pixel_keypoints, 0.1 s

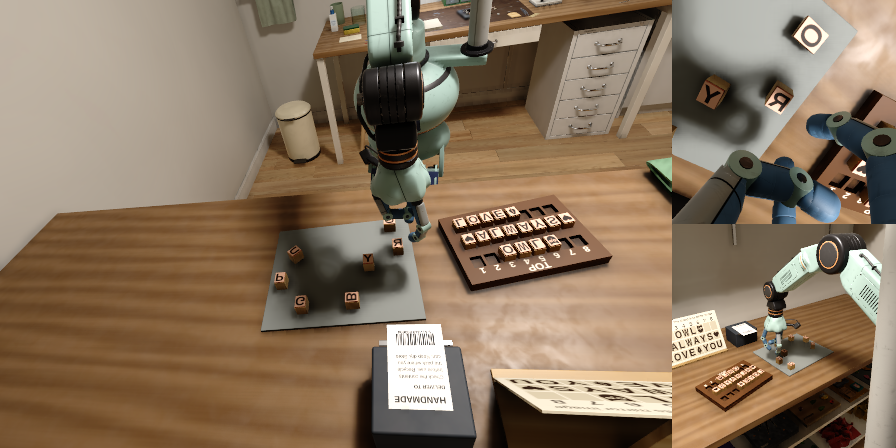R 123 6 628, 19 71 68, 98 -17 -10, 38, tips 0 28 102, 25 14 147, -21 12 146. Camera 1356, -17 -71 -68

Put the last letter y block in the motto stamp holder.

R533440498526521498555514499t500500499i500500500m500500500
